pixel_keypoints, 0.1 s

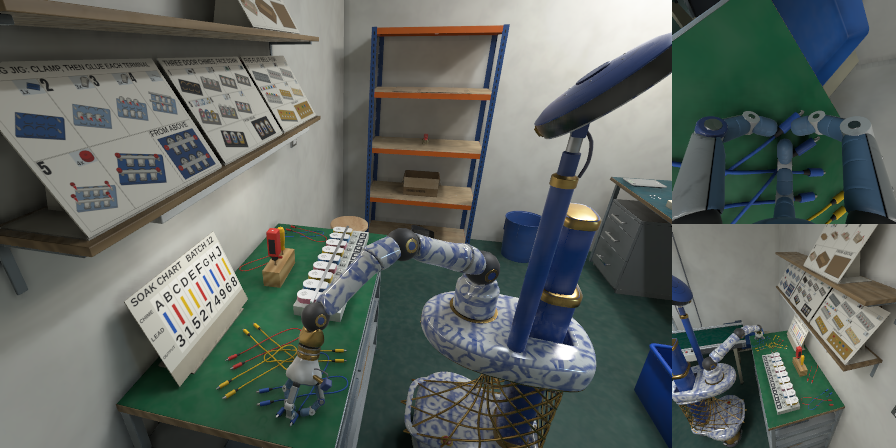R -102 487 905, -20 98 -6, -96 -20 -17, 19, tips 0 -17 132, 15 9 133, -15 10 132. Base. Camera 837, 0 -90 -43

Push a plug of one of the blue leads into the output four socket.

R469716503469788503451784502t500500501i499500500m500498500
